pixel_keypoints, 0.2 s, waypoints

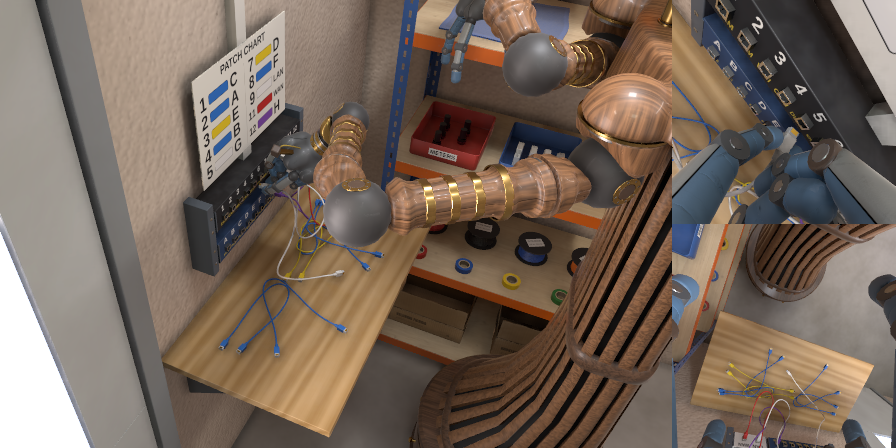R 349 -378 1455, 8 87 49, -71 40 -58, 195, tips 0 -110 179, 109 0 179, 0 109 179, -109 0 179. L -161 -97 1503, -68 45 57, -71 -61 -36, 0, tips 0 -21 146, 14 -1 182, 0 24 105, -14 -1 182. Base. Camera 1254, 5 -75 -66

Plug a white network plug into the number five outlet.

R647182500t500500500i500500500m500500500r500500500 L463401502429436502435442502t500495494i485500492m500501507r515500492 B500500500
